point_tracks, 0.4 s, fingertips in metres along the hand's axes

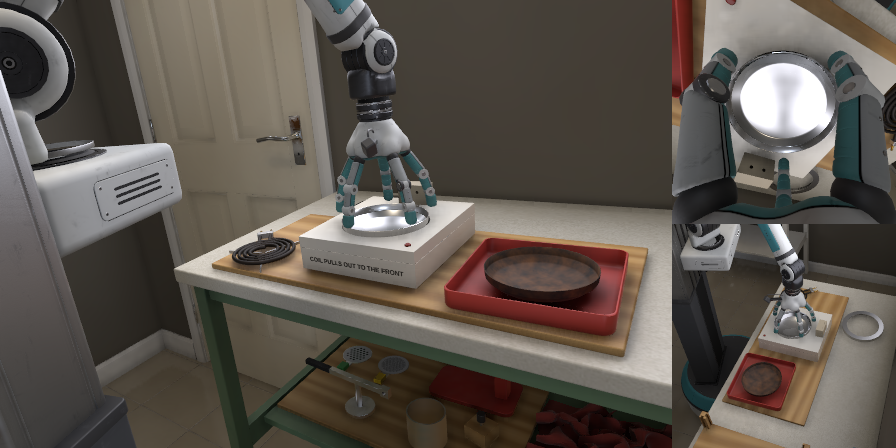R 82 -32 844, 12 95 29, -41 -22 88, 156, tips 0 -87 148, 80 -26 149, 50 68 149, -51 69 148, -82 -27 148. Base. Camera 1211, -12 -94 -31
0: (375.8, 135.8, 0.809)
1: (409.7, 214.8, 0.766)
2: (359.2, 196.0, 0.922)
3 thumb: (0.000, -0.087, 0.148)
4 index: (0.080, -0.026, 0.149)
5 middle: (0.050, 0.068, 0.149)
6 ring: (-0.051, 0.069, 0.148)
7 little: (-0.082, -0.027, 0.148)
base: (0.000, 0.000, 0.000)

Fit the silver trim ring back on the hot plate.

0: (373.2, 104.1, 0.830)
1: (403.7, 180.1, 0.784)
2: (358.8, 166.2, 0.945)
3 thumb: (0.000, -0.101, 0.141)
4 index: (0.095, -0.031, 0.141)
5 middle: (0.059, 0.081, 0.141)
6 ring: (-0.059, 0.082, 0.140)
7 little: (-0.096, -0.031, 0.140)
